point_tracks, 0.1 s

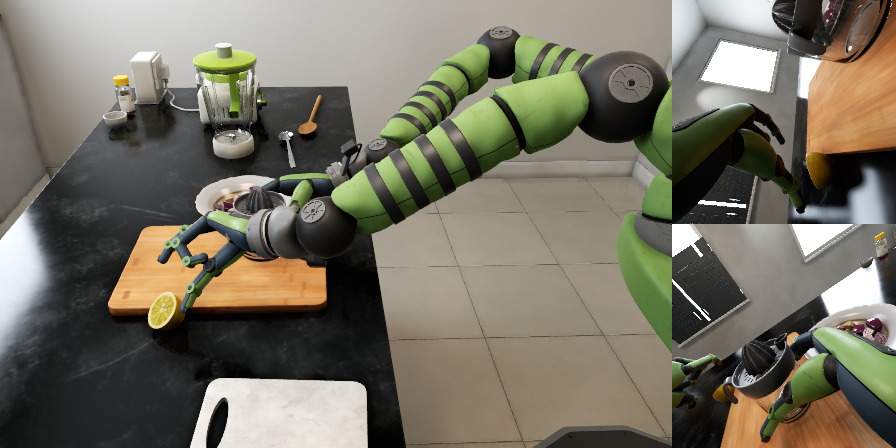R -119 16 975, -49 78 -39, -85 -32 41, 89, tips 16 -10 143, 23 94 144, 6 94 144. L -228 81 809, -75 65 13, 49 68 -54, 52, tips 15 6 144, 15 -89 143, 7 -34 82. Camera 585, 0 -85 -53
0: (301.4, 180.0, 1.023)
1: (291.9, 242.7, 0.953)
2: (241.2, 221.9, 0.998)
3: (0.016, -0.010, 0.143)
4: (0.023, 0.094, 0.144)
5: (0.006, 0.094, 0.144)
10: (237.3, 225.5, 0.793)
11: (185.0, 298.6, 0.789)
12: (167.7, 261.4, 0.828)
13: (0.015, 0.006, 0.144)
14: (0.015, -0.089, 0.143)
15: (0.007, -0.034, 0.082)

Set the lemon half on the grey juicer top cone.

0: (301.3, 180.1, 1.022)
1: (288.2, 241.3, 0.956)
2: (244.4, 223.4, 0.995)
3: (0.016, -0.004, 0.145)
4: (0.023, 0.090, 0.144)
5: (0.006, 0.089, 0.143)
10: (238.6, 233.0, 0.808)
11: (180.7, 302.1, 0.792)
12: (168.1, 267.5, 0.839)
13: (0.016, 0.008, 0.142)
15: (0.007, -0.034, 0.081)
